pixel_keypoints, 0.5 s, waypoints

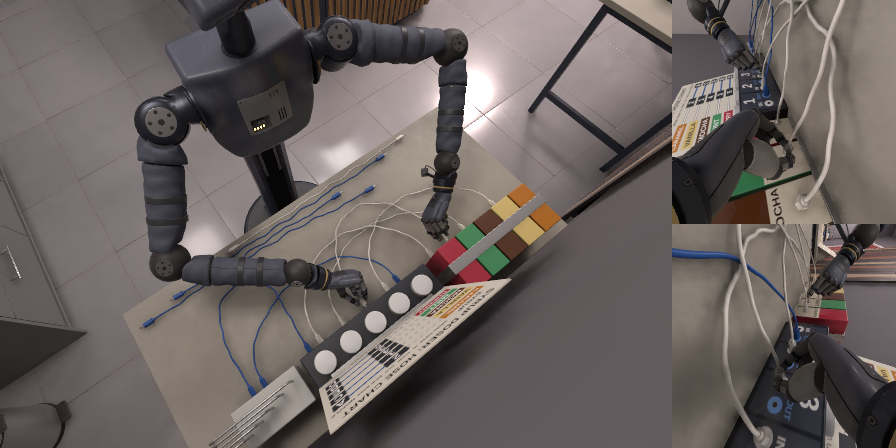R 69 218 1016, 48 80 37, 79 -58 22, 3, tips 16 35 124, 15 61 126, 7 44 63, -10 43 56, -22 42 51. L 328 34 1086, 48 81 35, 79 -57 22, 4, tips 16 -34 124, 16 -60 125, 7 -45 63, -10 -43 56, -22 -42 51. Base. Camera 1937, -2 -38 -92

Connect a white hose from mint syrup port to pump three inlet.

R505567498523615500526611498t501511497i502490496m500500500r500500500l501500499 L592470497608516497605520499t500490497i502510497m500500500r500500500l500500500 B500500500
